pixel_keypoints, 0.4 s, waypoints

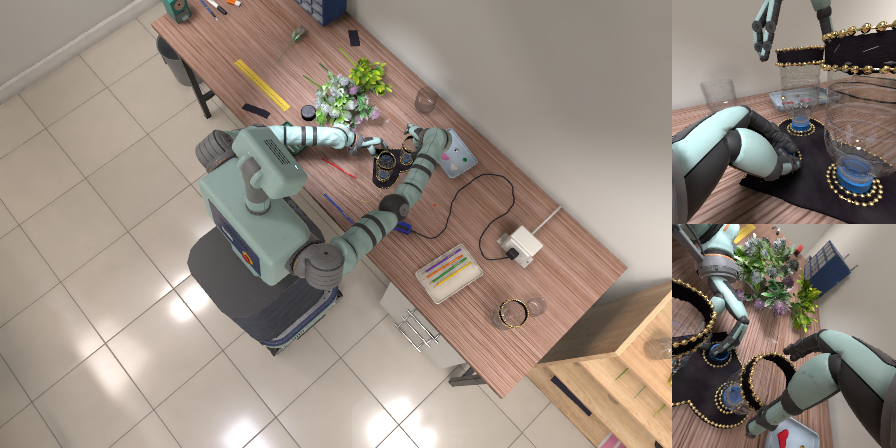R 275 -291 1815, -1 33 94, -39 -87 30, 81, tips 12 -10 103, 18 88 105, 3 89 105. L 180 -253 1914, 51 68 52, -79 61 -2, 3, tips 12 -31 104, 17 -48 106, 4 -47 105. Base. Camera 1753, 1 -32 -95

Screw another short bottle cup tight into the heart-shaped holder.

R580353501581395501569361501t500500500i500501500m500500500 L531364501543404501550396501t500500500i500500500m499496501 B500500500
